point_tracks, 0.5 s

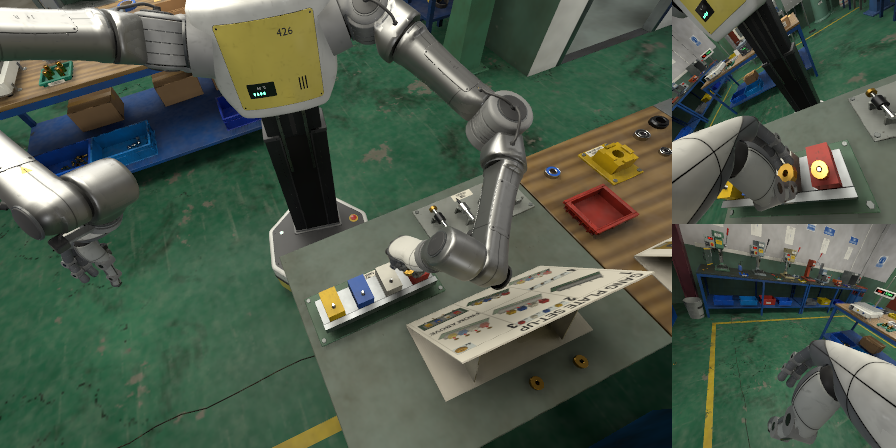R -452 102 630, 2 82 58, -94 -18 30, 51, tips 13 17 134, 26 84 135, 7 84 136, -11 43 71. L 176 106 792, 17 60 79, 68 51 -53, 21, tips 15 -31 134, 26 -67 135, 7 -69 136, -11 -46 60. Base. Camera 880, -9 -54 -84
0: (68.7, 225.6, 0.560)
1: (113.0, 280.7, 0.619)
2: (86.3, 272.1, 0.640)
3: (0.013, 0.017, 0.134)
4: (0.026, 0.084, 0.135)
5: (0.007, 0.084, 0.136)
6: (-0.011, 0.043, 0.071)
10: (408.5, 239.5, 0.697)
11: (415.0, 272.1, 0.781)
12: (401.4, 262.3, 0.802)
13: (0.015, -0.031, 0.134)
14: (0.026, -0.067, 0.135)
15: (0.007, -0.069, 0.136)
16: (-0.011, -0.046, 0.060)
base: (0.000, 0.000, 0.000)

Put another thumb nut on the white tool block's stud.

0: (68.9, 225.5, 0.560)
1: (113.1, 280.6, 0.619)
2: (86.4, 272.1, 0.640)
3: (0.013, 0.018, 0.134)
4: (0.026, 0.085, 0.135)
6: (-0.011, 0.044, 0.071)
10: (393.1, 251.2, 0.702)
11: (394.9, 276.4, 0.798)
12: (385.0, 272.1, 0.807)
13: (0.016, -0.047, 0.129)
14: (0.024, -0.060, 0.133)
15: (0.007, -0.059, 0.132)
